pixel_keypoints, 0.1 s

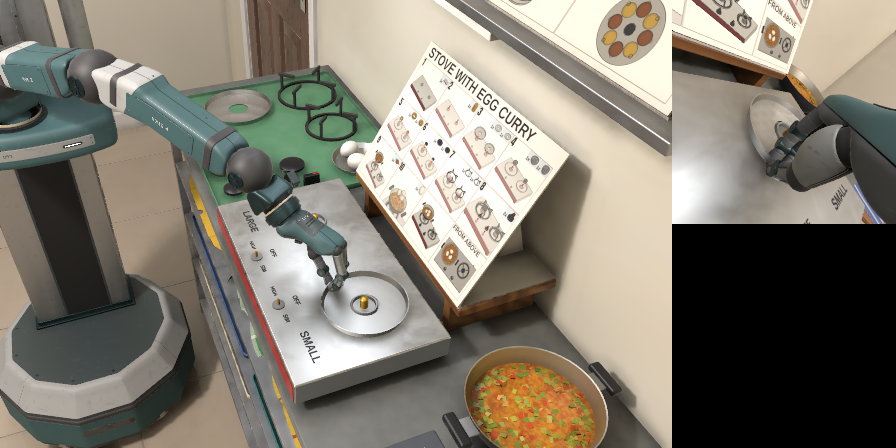R -6 97 1155, 17 83 53, 81 19 -56, 0, tips 15 39 124, 21 53 125, 4 52 125. Base. Camera 887, 0 -77 -63

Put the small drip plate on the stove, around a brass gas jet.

R483496500490580501501585499t500498500i500502500m500502500 B500500500
